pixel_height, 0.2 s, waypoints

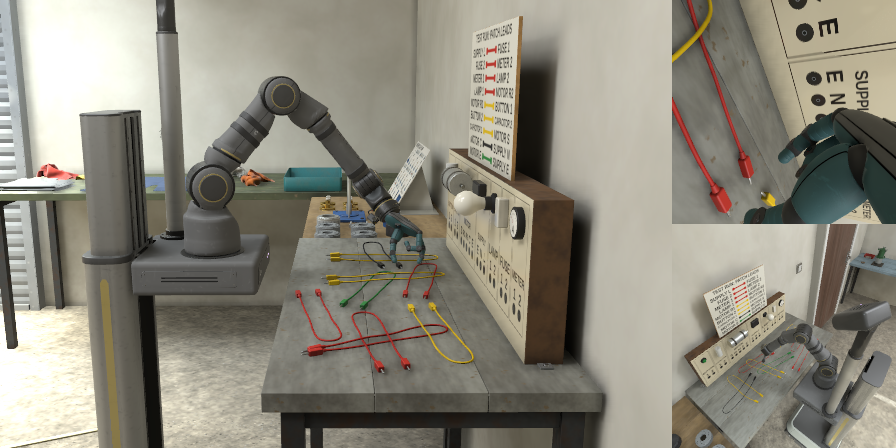R 170 419 1576, -8 85 -53, 99 0 -15, 31, tips 13 9 105, 13 68 105, 5 37 62. Base. Camera 499, 0 21 98, 100 0 0

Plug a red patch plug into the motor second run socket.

R406272049500500500490t500510498i501492499m500500500 B500500500
